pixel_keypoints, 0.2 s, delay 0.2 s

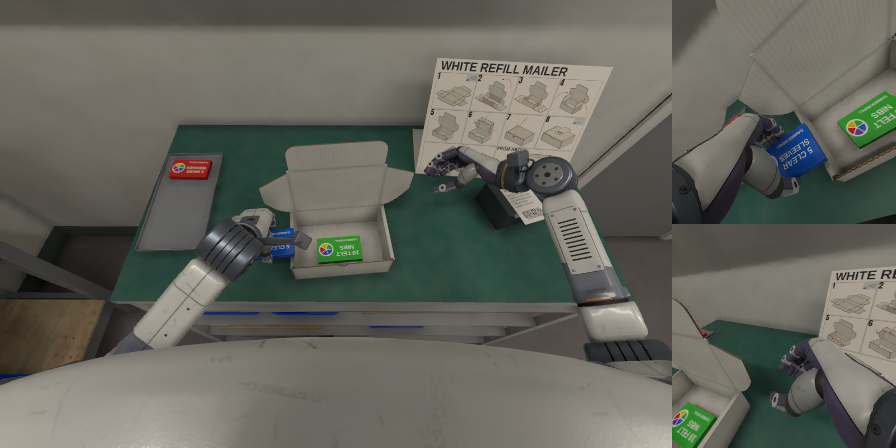R 227 -104 676, -71 38 59, -14 -90 41, 34, tips 15 23 125, 21 71 125, 4 71 125, -13 72 122, -27 74 109. L -147 42 643, 0 50 87, 9 86 -50, 60, tips 15 -10 124, 21 -85 125, 4 -85 125, -12 -85 122, -28 -82 109. Base. Head 0 60. Camera 1485, 0 -50 -87

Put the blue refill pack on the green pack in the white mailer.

R649391500600444502593420498t500500500i500500500r500500500l500500500 L473476511477540515476502503t500478497i499513499m500507499r500503500 B500500500
